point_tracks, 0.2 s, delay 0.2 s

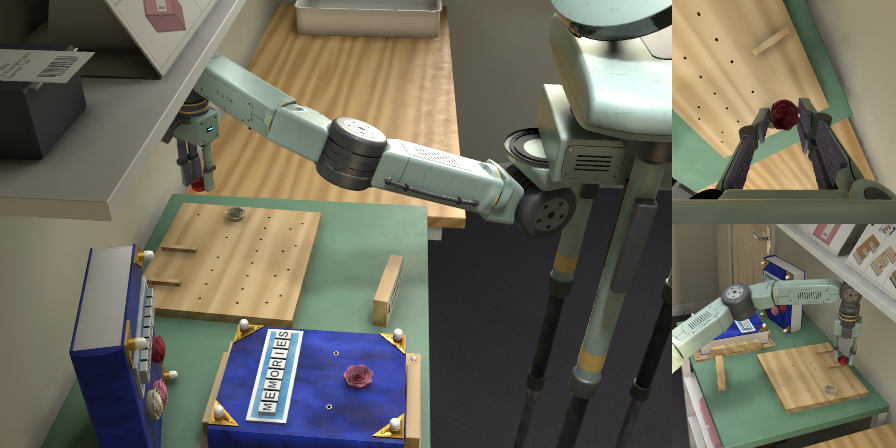R -266 -91 1391, -1 82 58, -79 -36 50, 36. Base. Camera 867, -1 -81 -58
0: (192.7, 121.9, 1.321)
1: (209.4, 181.4, 1.377)
2: (189.7, 172.2, 1.405)
base: (0.000, 0.000, 0.000)

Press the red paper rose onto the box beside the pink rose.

0: (218.0, 142.3, 1.235)
1: (235.7, 204.8, 1.291)
2: (214.1, 194.9, 1.318)
